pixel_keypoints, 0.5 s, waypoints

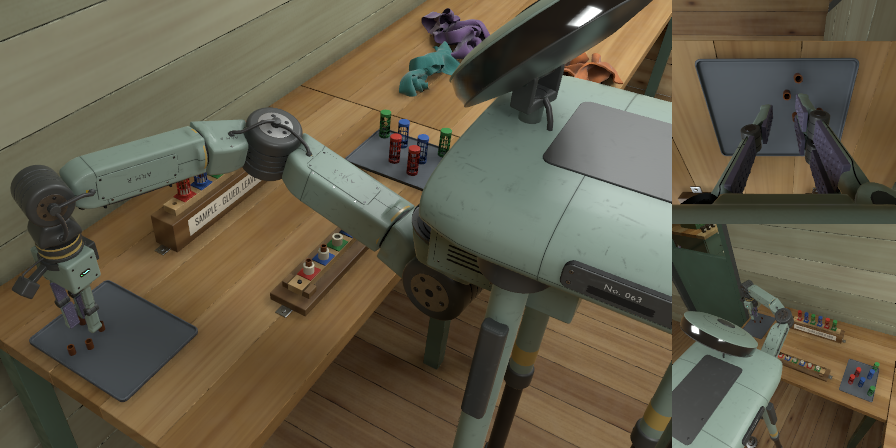R -408 151 1078, 0 77 63, -84 -35 42, 26. Base. Camera 882, 1 -77 -63

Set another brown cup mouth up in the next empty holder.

R212584505241671505222654504 B500500500
